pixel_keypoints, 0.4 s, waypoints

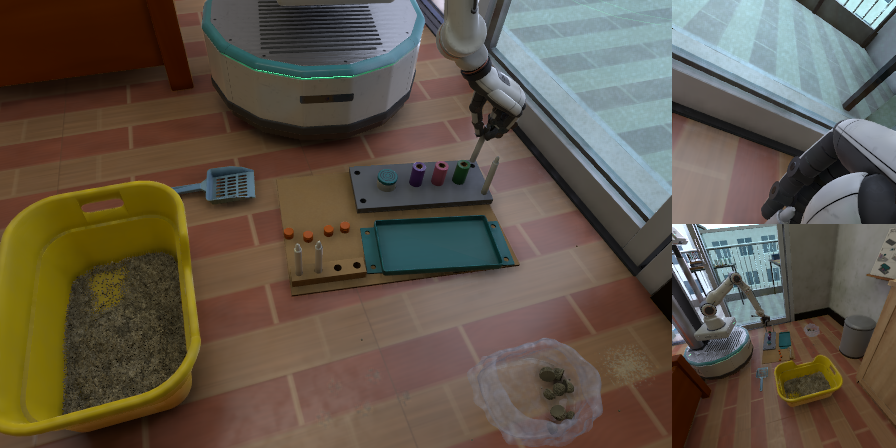R 379 -237 1155, -5 62 78, 100 7 1, 3, tips 21 53 176, 35 80 179, 9 74 177, -15 61 80, -31 59 72. Base. Camera 895, 4 -62 -78

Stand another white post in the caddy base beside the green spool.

R661305506643363505649364505t504508498i497489496m500501501r500500500l501499500 B500500500
